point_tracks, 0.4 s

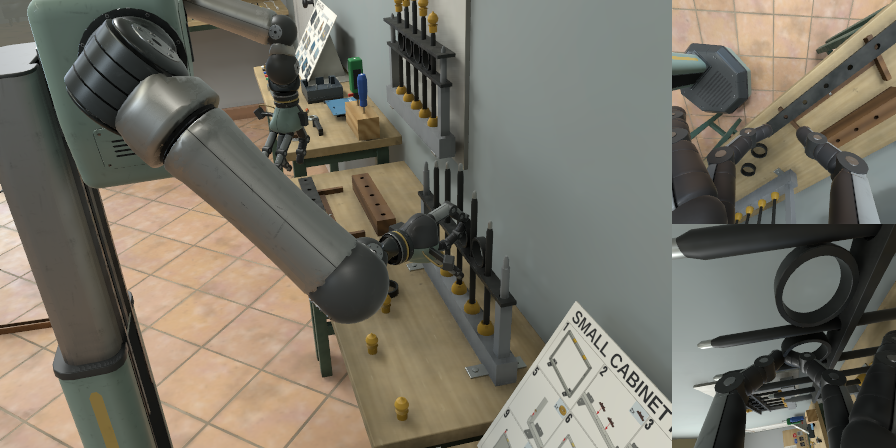R 237 -3 1227, 80 -27 53, -2 87 48, 0, tips 0 -8 144, 23 104 128, 0 7 145, -23 104 128. L -103 -154 1594, 8 87 48, 55 -44 71, 27, tips 0 24 145, 23 -102 129, 0 -22 147, -23 -102 129. Base. Camera 1618, -8 -87 -48
0: (413.2, 239.5, 1.163)
1: (460.6, 216.6, 1.222)
2: (459.4, 225.9, 1.231)
3: (0.000, -0.008, 0.144)
4: (0.023, 0.104, 0.128)
5: (0.000, 0.007, 0.145)
6: (-0.023, 0.104, 0.128)
10: (287.3, 113.9, 1.536)
11: (298.7, 156.8, 1.611)
12: (287.2, 164.0, 1.577)
13: (0.000, 0.024, 0.145)
14: (0.023, -0.102, 0.129)
15: (0.000, -0.022, 0.147)
16: (-0.023, -0.102, 0.129)
base: (0.000, 0.000, 0.000)

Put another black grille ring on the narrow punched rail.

0: (414.0, 241.4, 1.165)
1: (461.3, 218.5, 1.224)
2: (460.1, 227.8, 1.234)
3: (0.000, 0.019, 0.127)
5: (0.000, -0.033, 0.114)
10: (287.1, 113.8, 1.536)
11: (298.5, 156.7, 1.611)
12: (287.0, 164.0, 1.577)
14: (0.023, -0.103, 0.129)
15: (0.000, -0.021, 0.147)
base: (0.000, 0.000, 0.001)
